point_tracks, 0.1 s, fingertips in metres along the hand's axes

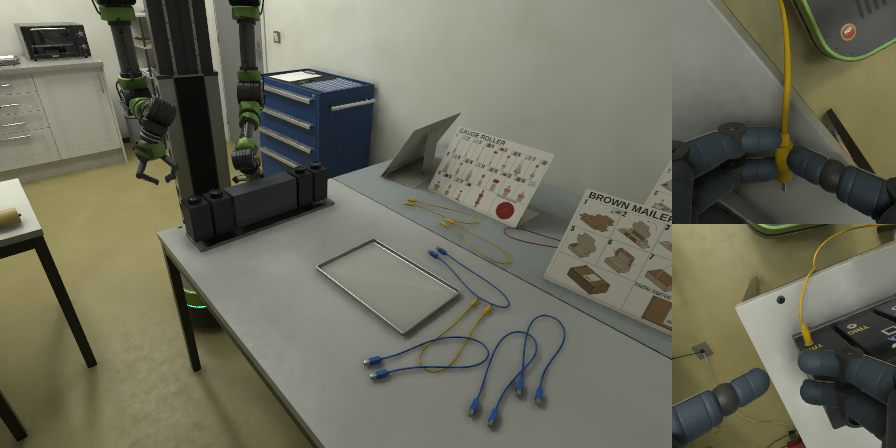R -580 -138 1313, 13 86 50, 90 -31 29, 19, tips 0 -18 130, 12 17 130, -12 18 130. L -316 -80 1594, 5 86 51, 9 -51 85, 4, tips 0 11 127, 12 -10 130, -12 -10 130. Base. Camera 1479, 3 -86 -51
0: (148.7, 147.8, 1.253)
1: (156.1, 183.5, 1.307)
2: (167.9, 180.3, 1.318)
3 thumb: (0.000, -0.018, 0.130)
4 index: (0.012, 0.017, 0.130)
5 middle: (-0.012, 0.018, 0.130)
10: (252.9, 176.4, 1.533)
11: (258.1, 202.1, 1.604)
12: (256.6, 204.8, 1.584)
13 thumb: (0.000, 0.011, 0.127)
14 index: (0.012, -0.010, 0.130)
15 middle: (-0.012, -0.010, 0.130)
base: (0.000, 0.000, 0.000)

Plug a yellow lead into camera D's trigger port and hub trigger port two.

0: (148.7, 147.8, 1.253)
1: (156.0, 183.5, 1.307)
2: (168.0, 180.3, 1.319)
3 thumb: (0.000, -0.019, 0.129)
4 index: (0.012, 0.018, 0.131)
5 middle: (-0.012, 0.017, 0.130)
10: (252.9, 176.4, 1.533)
11: (258.5, 201.6, 1.608)
12: (256.3, 205.4, 1.580)
13 thumb: (0.000, 0.018, 0.129)
14 index: (0.012, -0.017, 0.130)
15 middle: (-0.012, -0.017, 0.130)
